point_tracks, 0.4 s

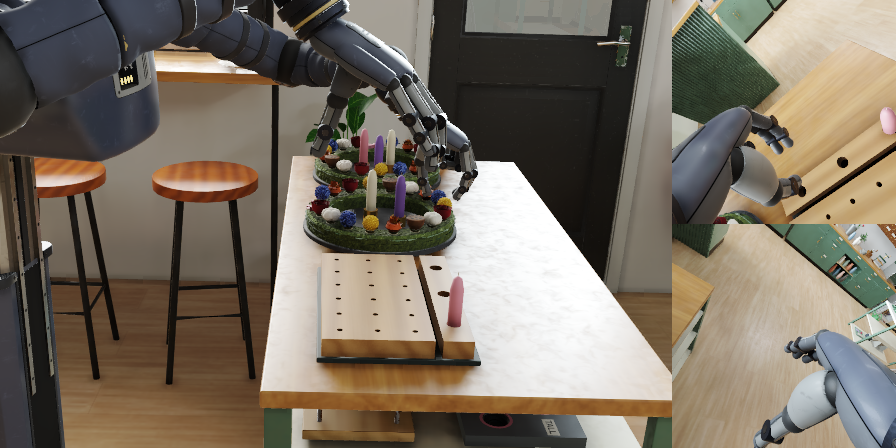R 40 -76 874, -3 94 34, 98 9 -15, 96, tips 15 -12 123, 21 106 124, 4 106 125, -13 107 122, -28 104 102. L 177 -57 1412, -3 94 35, -100 -6 7, 34, tips 14 -22 124, 24 -71 125, 6 -71 125, -10 -41 66, -22 -39 60. Base. Camera 640, 3 -94 -34
0: (380.0, 31.4, 0.833)
1: (318.9, 145.3, 0.883)
2: (430.4, 154.1, 0.865)
3: (0.015, -0.012, 0.123)
4: (0.021, 0.106, 0.124)
5: (0.004, 0.106, 0.125)
6: (-0.013, 0.107, 0.122)
7: (-0.028, 0.104, 0.102)
10: (447.1, 118.2, 1.370)
11: (425.3, 187.9, 1.414)
12: (457.6, 189.8, 1.410)
13: (0.014, -0.022, 0.124)
14: (0.024, -0.071, 0.125)
15: (0.006, -0.071, 0.125)
16: (-0.010, -0.041, 0.066)
17: (-0.022, -0.039, 0.060)
base: (0.000, 0.000, 0.000)

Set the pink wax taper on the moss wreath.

0: (379.8, 31.7, 0.833)
1: (318.7, 145.7, 0.883)
2: (430.2, 154.4, 0.865)
10: (462.2, 148.5, 1.269)
11: (438.4, 221.9, 1.316)
12: (473.3, 225.5, 1.306)
13: (0.015, -0.021, 0.124)
17: (-0.021, -0.039, 0.060)
